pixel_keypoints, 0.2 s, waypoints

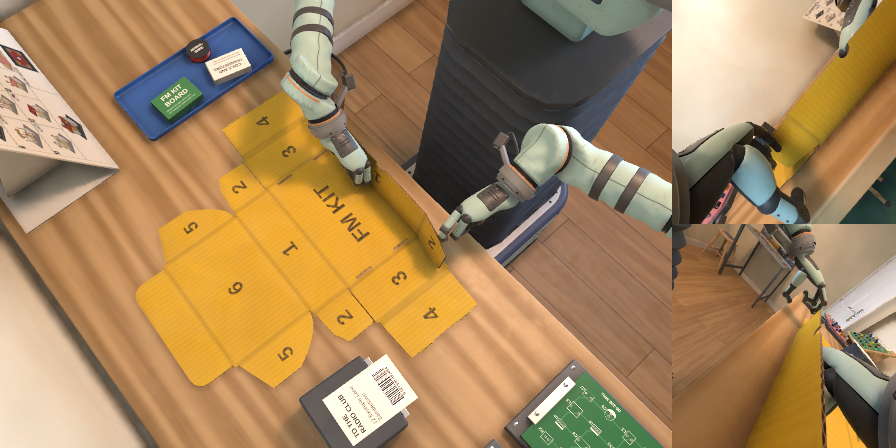R 33 -85 1106, 5 45 89, 58 71 -39, 0, tips 14 33 86, 16 45 87, 5 36 58. L 198 17 1018, -30 61 73, 75 -32 58, 35, tips 12 -7 93, 13 -72 94, 5 -37 62. Base. Camera 979, -1 -40 -92

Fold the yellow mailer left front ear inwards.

R515376507514426506521437506t501498503i499504503m500500498 L634454485618508493593530496t500500501i500500500m500500501 B500500500
